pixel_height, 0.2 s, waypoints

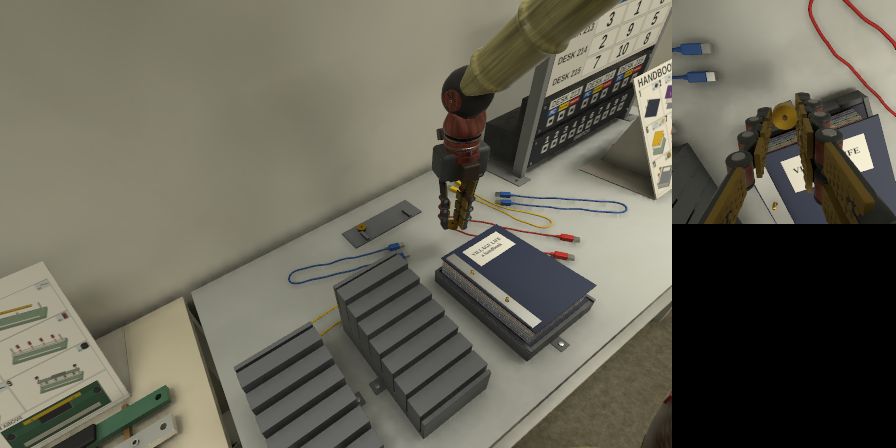R 181 515 569, -1 100 1, 98 1 19, 22. Base. Camera 630, -10 65 75, 99 15 0

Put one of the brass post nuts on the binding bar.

R469229124499487499478 B500500500
